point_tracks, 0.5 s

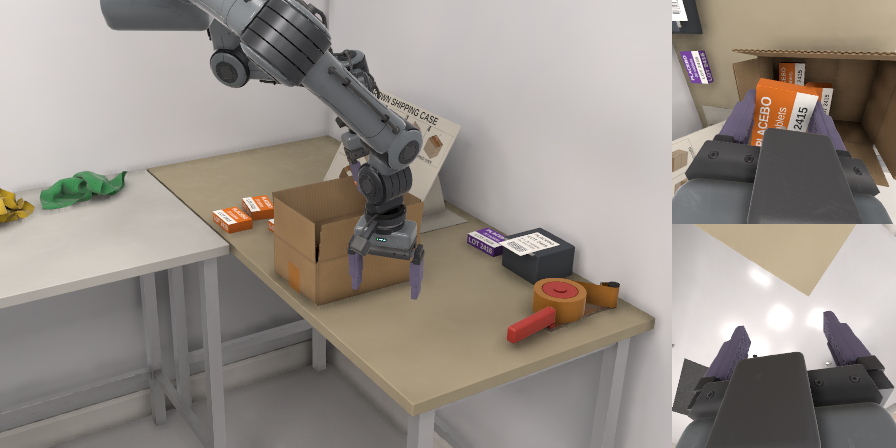R 86 104 1596, 4 85 53, 95 14 -29, 94. L 90 -91 2002, 25 89 38, -91 35 -21, 65. Base. Camera 972, 1 -91 -41
0: (384.5, 224.2, 1.533)
1: (353.5, 278.3, 1.613)
2: (417.4, 288.8, 1.580)
10: (363.4, 129.1, 1.957)
11: (358.8, 187.5, 1.993)
12: (394.5, 174.2, 2.011)
base: (0.000, 0.000, 0.000)

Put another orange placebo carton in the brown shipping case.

0: (384.6, 224.1, 1.533)
1: (353.6, 278.2, 1.613)
2: (417.4, 288.8, 1.580)
10: (367.0, 148.0, 1.978)
11: (358.6, 205.7, 2.008)
12: (392.4, 194.8, 2.034)
